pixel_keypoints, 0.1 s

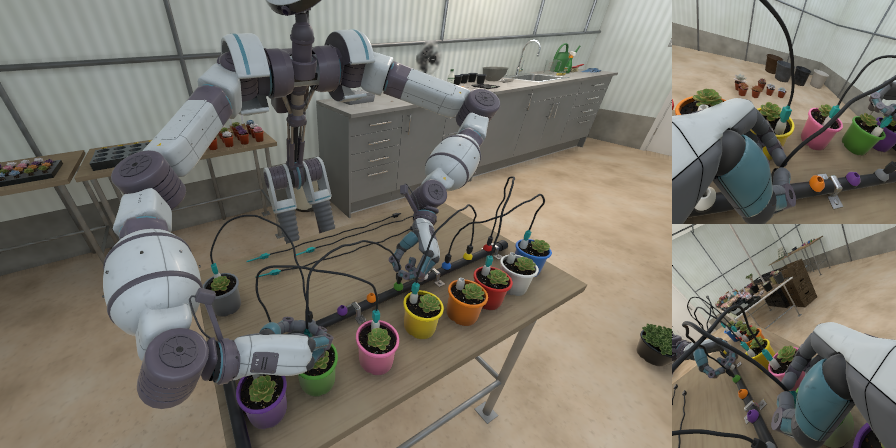R -53 208 609, 31 -1 95, 93 23 -30, 0, tips 25 44 133, 27 69 135, 8 55 92. L 165 135 807, -65 76 9, -46 -48 75, 0, tips 24 -44 133, 28 -68 136, 9 -55 93. Base. Camera 637, -3 -84 -54

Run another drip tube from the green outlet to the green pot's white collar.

R444693507t499504500i501495500m500500500 L591527506558574506563580506t500496500i500505499m500500500 B500500500
